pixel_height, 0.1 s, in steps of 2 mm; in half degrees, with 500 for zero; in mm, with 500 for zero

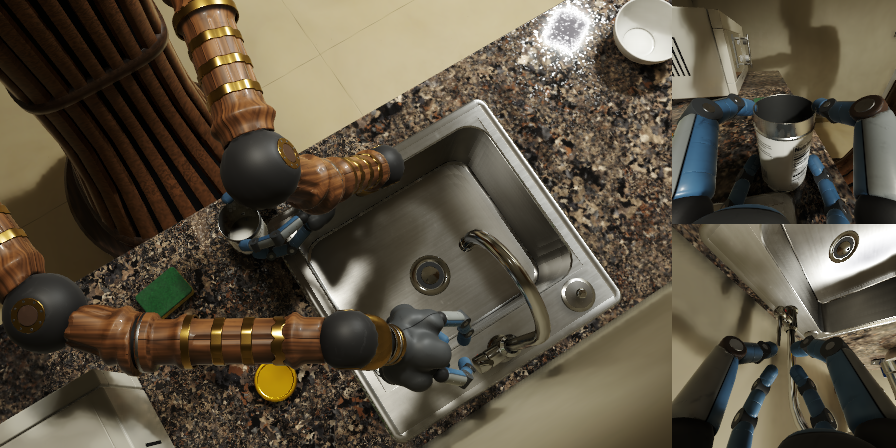R 205 1171 80, 62 78 0, 55 -44 71, 33, tips 0 -27 179, 27 0 179, 0 26 179, -26 0 179. L -153 1312 328, -92 17 -36, -37 -70 61, 112, tips 0 66 179, 64 -1 179, 0 -65 179, -66 0 179. Camera 2300, 1 97 24, 100 -1 0

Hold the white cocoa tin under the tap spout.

R450351564i501500500r500500500 L245224494500500500487t500495499i491501498m499511499r511499498
